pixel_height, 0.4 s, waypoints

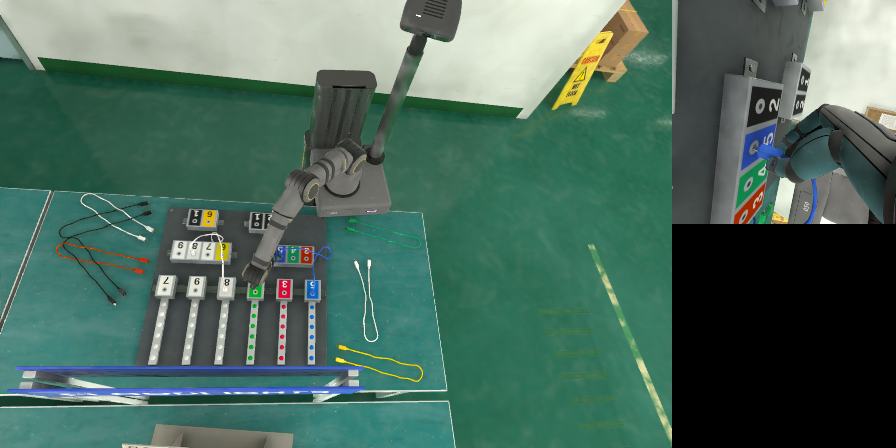R -12 1300 547, 66 71 25, -45 11 89, 2, tips 13 29 104, 13 50 105, 6 38 53. Base. Camera 1366, 13 88 46, 99 -15 0

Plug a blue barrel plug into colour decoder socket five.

R278253064500538500498t504516494i503485495m500500500 B500500500
